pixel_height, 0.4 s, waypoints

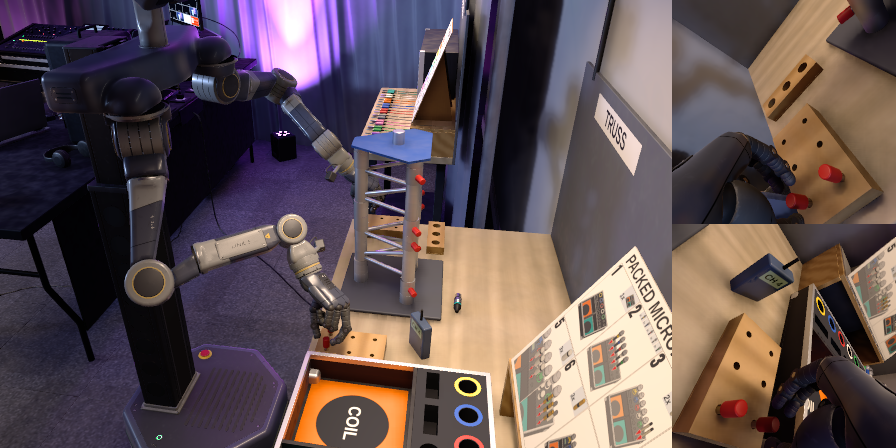R -32 787 906, -16 93 -34, 90 0 -43, 26, tips 14 26 124, 24 68 125, 6 68 125, -10 41 66, -21 39 59. L 81 789 1505, 4 98 20, -98 0 19, 27, tips 15 -26 125, 23 -67 125, 6 -68 125, -10 -40 66, -22 -39 60. Base. Camera 861, -1 49 87, 100 2 0

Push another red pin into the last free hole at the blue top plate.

R326338063500500500500t500500500i500500500m500500500r500500499l501500499 L365208063500499501501t500500500i501500500m500500501r500500500l500500499 B501500500
